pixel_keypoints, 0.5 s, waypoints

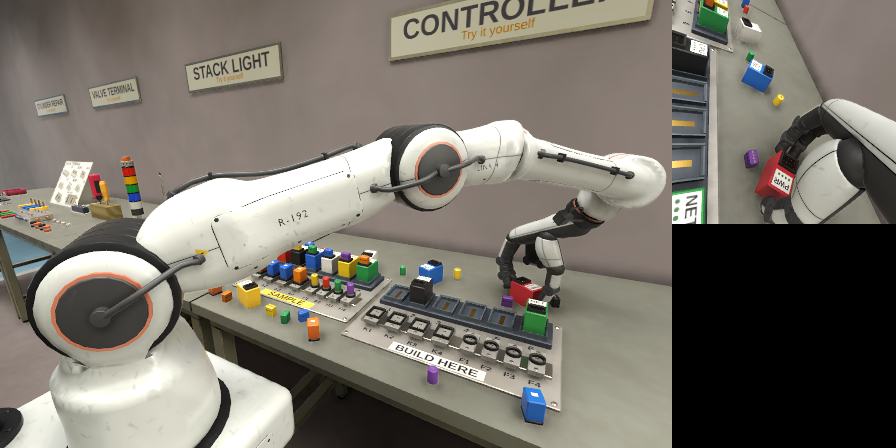R 430 143 746, 4 96 27, -35 -25 90, 63, tips 21 24 176, 34 108 178, 9 109 177, -14 57 93, -30 56 84. Base. Camera 1150, -4 -96 -28

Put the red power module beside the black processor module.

R695518501703605507675584495t500502500i500497500m500492500r500500500l500500500 B500500500
